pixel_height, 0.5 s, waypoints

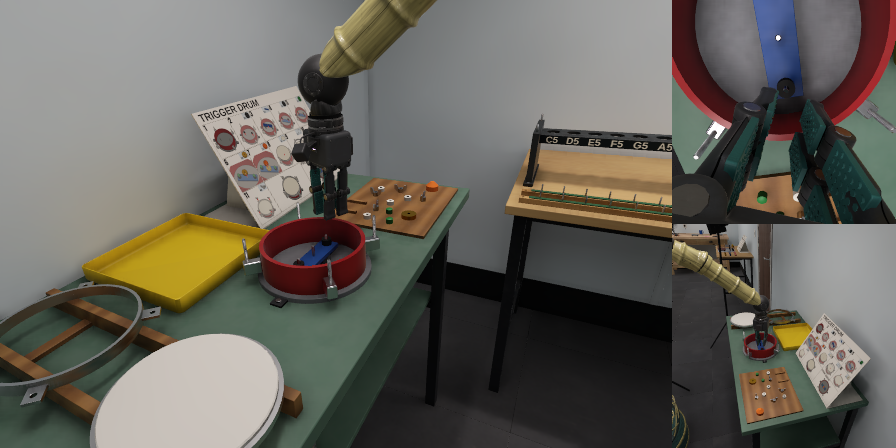R -29 316 730, -1 100 0, -59 -1 81, 23. Base. Camera 417, -3 44 90, 100 6 0

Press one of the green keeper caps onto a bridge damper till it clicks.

R372181114499500499499 B500500500
